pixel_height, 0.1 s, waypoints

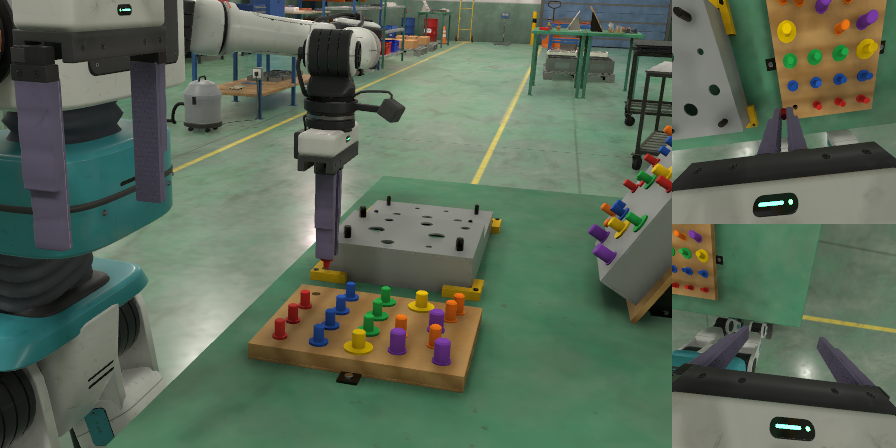R -176 169 586, 0 100 0, -27 0 -96, 128. L -2 334 994, 0 100 0, -27 0 -96, 10. Base. Camera 413, 1 29 96, 100 -3 0

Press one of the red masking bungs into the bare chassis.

R106206244 L343227096500501501490 B500500500
